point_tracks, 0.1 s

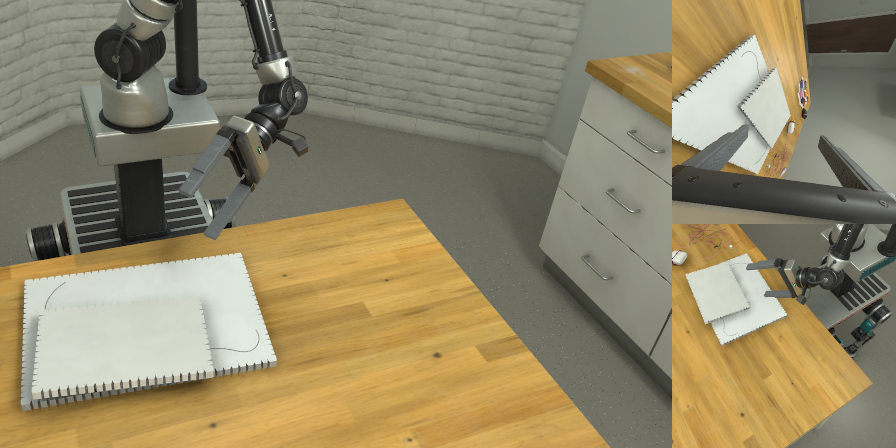R -230 -22 1237, -48 78 -40, -14 -52 -85, 128. Camera 904, 9 -81 -59
0: (238.0, 158.1, 1.285)
1: (212.6, 232.1, 1.300)
2: (187.0, 186.2, 1.175)

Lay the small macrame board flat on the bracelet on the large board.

done
